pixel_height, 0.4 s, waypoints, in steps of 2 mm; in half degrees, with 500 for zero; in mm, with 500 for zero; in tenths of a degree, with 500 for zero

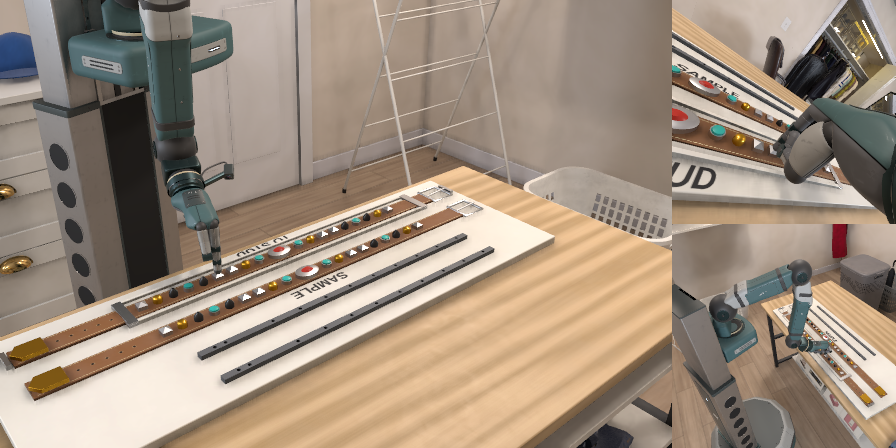R -203 620 1008, 19 94 -29, 27 -34 -90, 0, tips 21 44 80, 18 47 124, 6 43 74. Base. Camera 1382, 0 47 88, 100 0 0

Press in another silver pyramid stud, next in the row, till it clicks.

R227257385501493501500t500500500i499501501m500500501
